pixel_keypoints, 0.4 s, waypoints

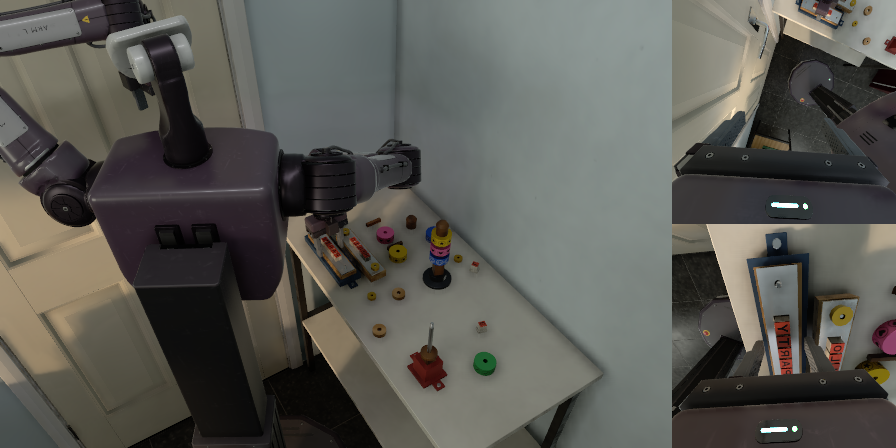R -17 68 1650, 11 79 61, 87 -37 33, 58. L -376 -232 1205, 5 73 69, 70 46 -54, 110. Base. Camera 1227, -5 -72 -69

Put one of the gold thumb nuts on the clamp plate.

R497484465491541469511528468 L305256500 B500500500
